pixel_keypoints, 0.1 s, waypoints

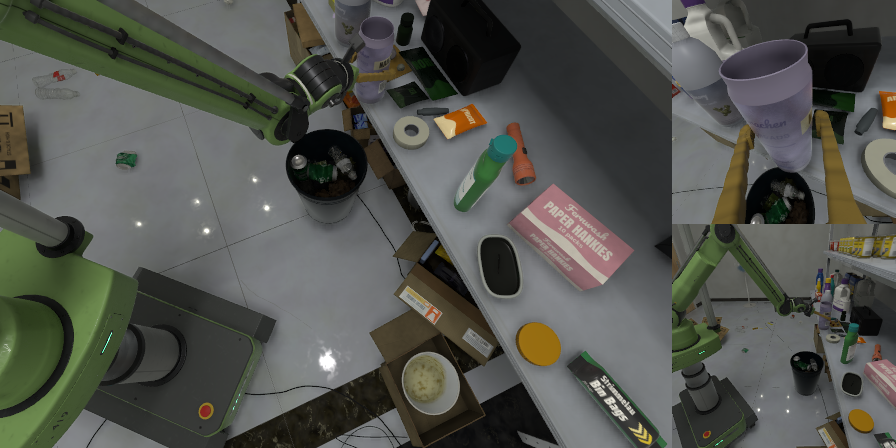R 88 -389 851, 49 -47 73, 82 52 -22, 92. Camera 739, 0 -38 -93

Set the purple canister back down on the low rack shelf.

R512273500514247500555278499
